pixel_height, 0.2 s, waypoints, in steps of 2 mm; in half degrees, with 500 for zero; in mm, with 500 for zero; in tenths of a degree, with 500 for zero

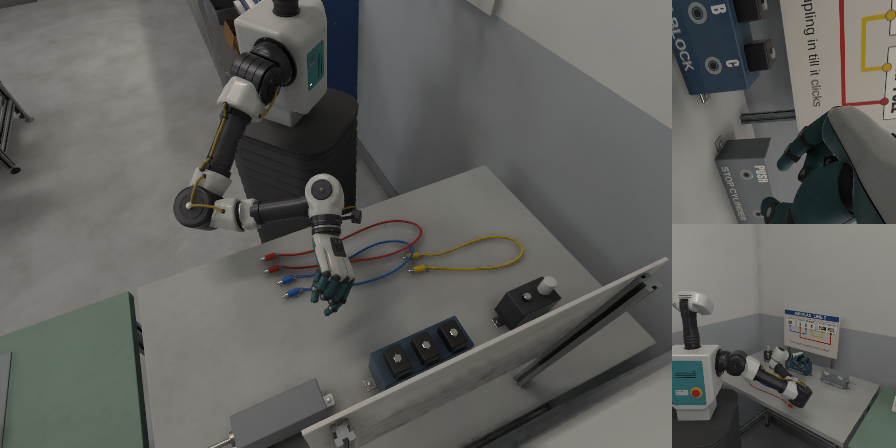R -48 699 331, -43 70 -57, 62 -23 -75, 15, tips 15 25 124, 15 68 125, 6 43 75, -10 40 66, -21 39 59. Base. Camera 1700, -2 80 61, 100 3 0

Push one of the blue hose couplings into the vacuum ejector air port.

R313290484507506502499t500500500i499500500m500500500r500500500l500500500 B500500500
